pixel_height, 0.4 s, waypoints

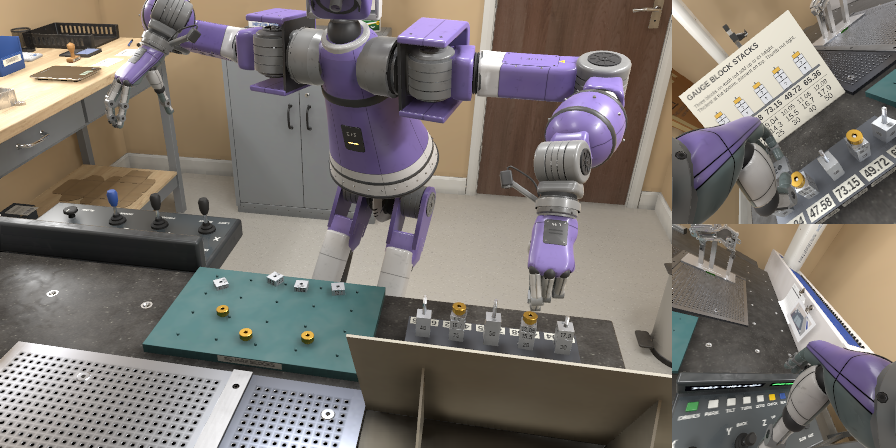R -409 422 1243, 0 100 0, -73 0 -68, 96, tips 15 -12 123, 21 106 124, 4 106 125, -13 107 122. L 304 579 785, 0 100 1, 26 0 96, 10, tips 17 -29 106, 18 -64 108, 6 -45 63, -10 -42 56. Camera 695, -1 48 87, 100 1 0

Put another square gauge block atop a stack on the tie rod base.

L566311102500490499490t500496498i501506497m500500500r500500500
